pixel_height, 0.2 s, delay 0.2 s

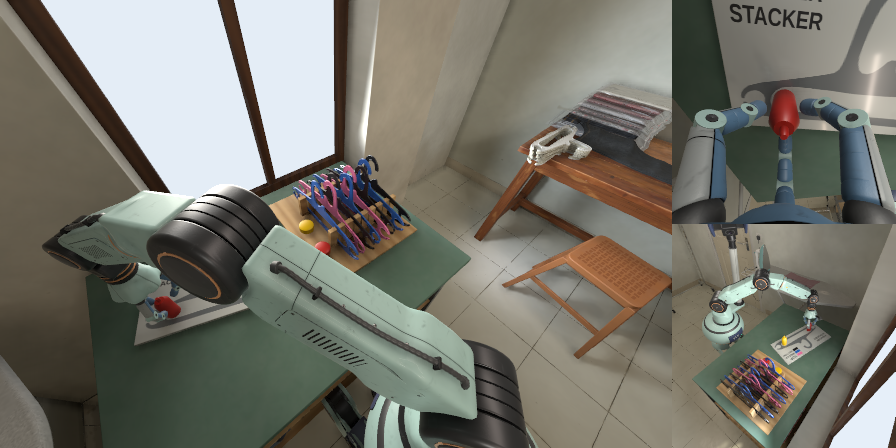R -439 594 255, -1 100 0, 100 1 -9, 45, tips 0 -31 146, 27 13 146, -26 17 146. Base. Camera 668, 0 75 66, 100 0 0

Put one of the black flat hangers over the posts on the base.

R157299092500500500501t500499501i499502500m500499501
